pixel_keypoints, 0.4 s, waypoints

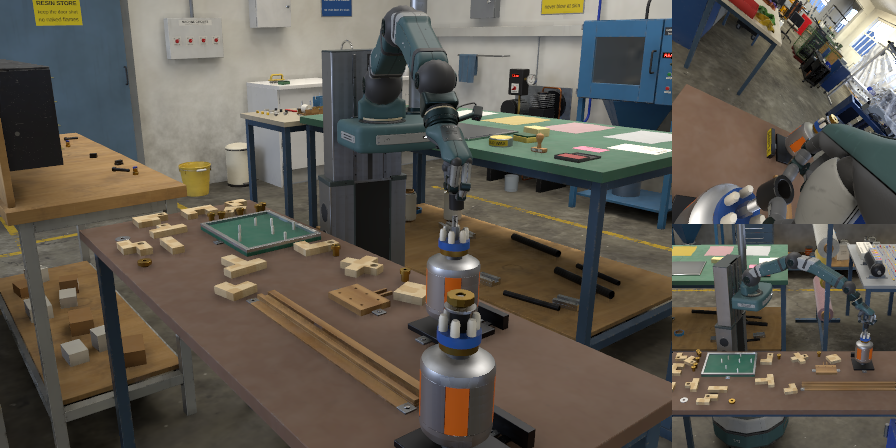R 217 -44 1160, 0 96 29, 11 29 -95, 11, tips 18 28 106, 18 65 108, 6 45 63. Base. Camera 569, -2 -96 -29

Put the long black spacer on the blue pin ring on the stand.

R621371503614466498617470507t500505497i501493497m500500500
